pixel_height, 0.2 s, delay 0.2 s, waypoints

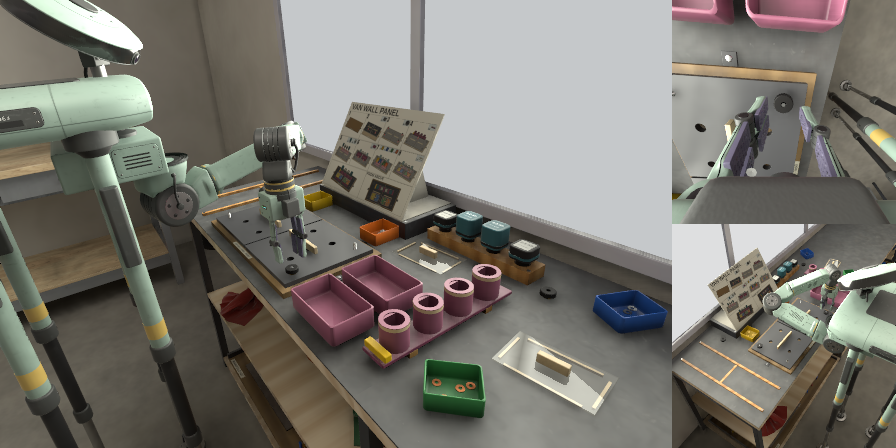R -138 428 801, 0 100 0, -80 0 -60, 40. Base. Camera 514, -3 42 91, 100 7 0

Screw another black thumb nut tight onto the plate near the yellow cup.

R287244101500500500500 B500500500
